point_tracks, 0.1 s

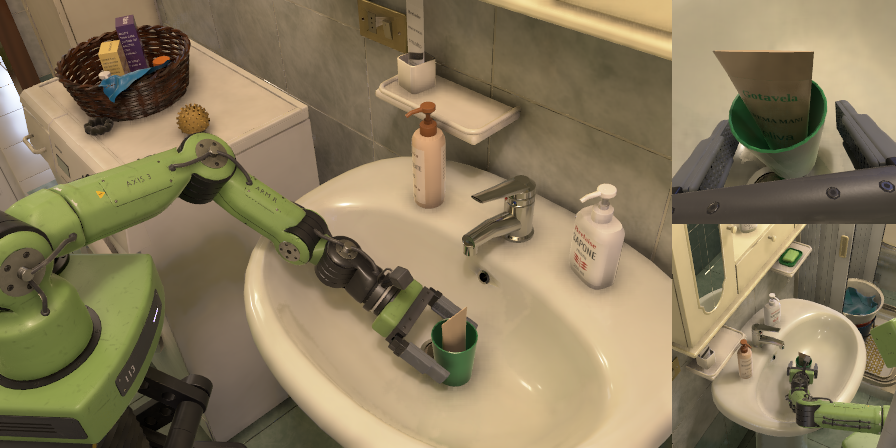R 181 193 1030, 79 60 -12, -53 58 -61, 94. Camera 1561, -10 -76 -64
0: (390.1, 300.8, 1.044)
1: (467.7, 323.4, 1.065)
2: (436.4, 375.1, 0.995)

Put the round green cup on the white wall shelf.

0: (394.8, 305.0, 1.042)
1: (472.4, 327.3, 1.064)
2: (441.6, 379.5, 0.994)
